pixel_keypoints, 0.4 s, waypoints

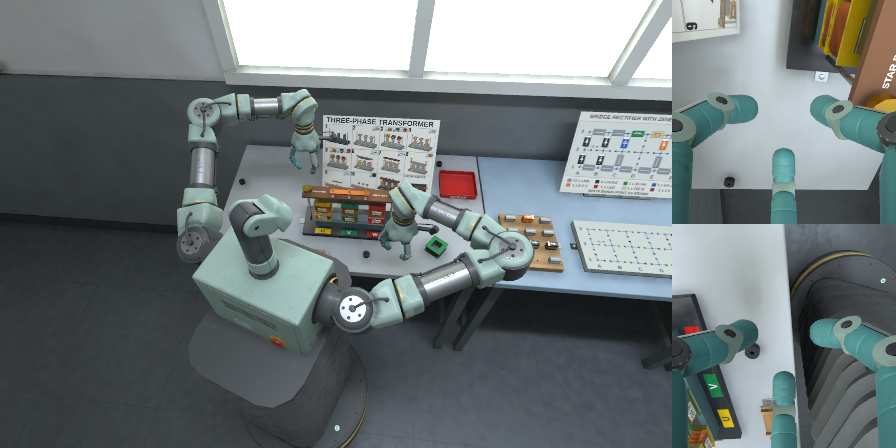R 192 73 1194, 4 59 81, -66 62 -42, 42, tips 0 -29 146, 25 14 146, -25 14 146. L -95 -203 1344, 3 64 76, 49 65 -57, 43, tips 0 29 147, 25 -15 147, -26 -15 146. Base. Camera 1175, -3 -59 -81

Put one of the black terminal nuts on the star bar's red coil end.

R542496558540514559539542548t500499500i500500500m500500500 L439366542450410548438403534t500500500i500500500m500500500 B500500500
